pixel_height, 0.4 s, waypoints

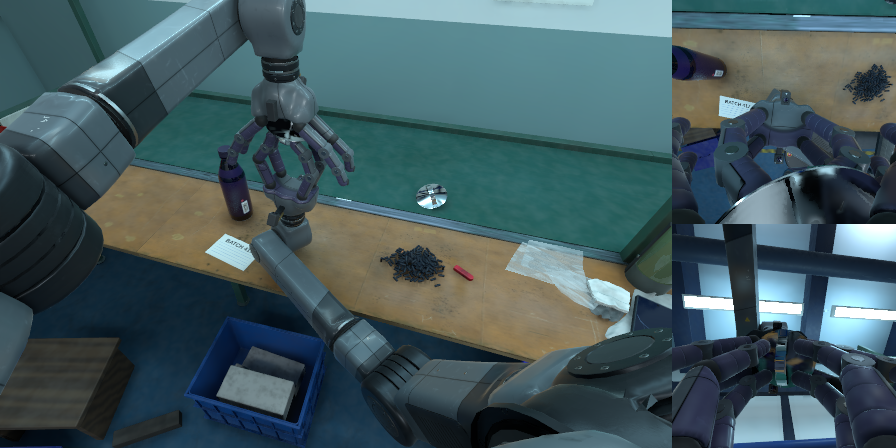R -83 304 544, 8 -100 -4, 92 9 -38, 28, tips 22 -26 176, 22 21 174, -22 18 172, -22 -26 178. L -91 376 550, -1 100 -3, 95 0 -30, 151, tips 22 116 155, 22 -116 159, -22 -116 159, -22 116 159. Camera 638, 0 69 72, 100 0 0

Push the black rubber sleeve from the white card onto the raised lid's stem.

R287129352500500497508t500500501i500507504m500510506r500500499 L291178241508500508500t500499501i500500500m500500499r500500500
